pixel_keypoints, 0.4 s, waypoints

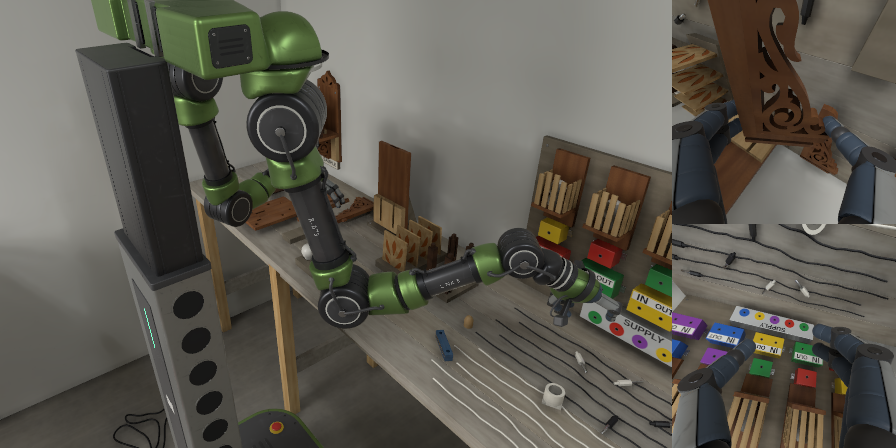R 511 177 1025, 55 53 65, -73 -9 68, 63, tips 0 -41 145, 12 39 146, -12 39 146. L -15 -69 1706, 55 80 25, -51 8 86, 84, tips 0 51 145, 12 -51 146, -12 -51 146. Base. Camera 1711, -3 -87 -50

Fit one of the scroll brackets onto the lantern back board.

R735589500773636498726622502t500500501i500501501m500501501 L501422502525465460532437472t500464494i500530497m500531497 B500500500
